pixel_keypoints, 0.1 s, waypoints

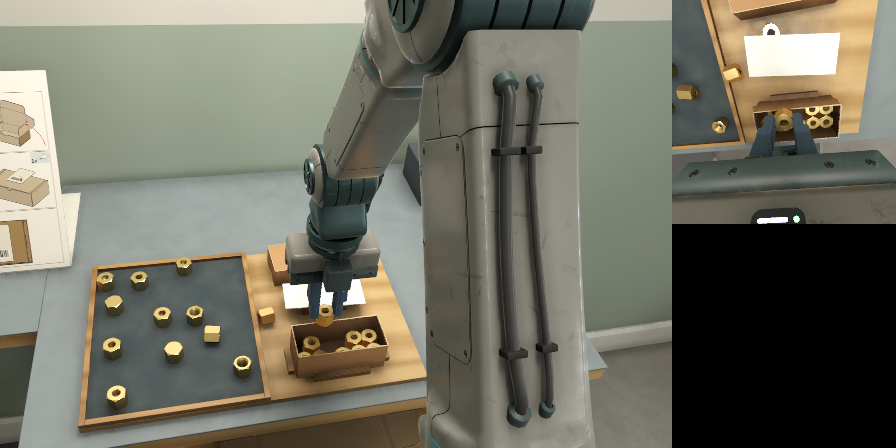R -14 112 818, -9 75 65, 97 -7 22, 21. Base. Camera 1509, 9 -76 -65

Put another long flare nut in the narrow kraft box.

R505532491485631492508627490 B500500500
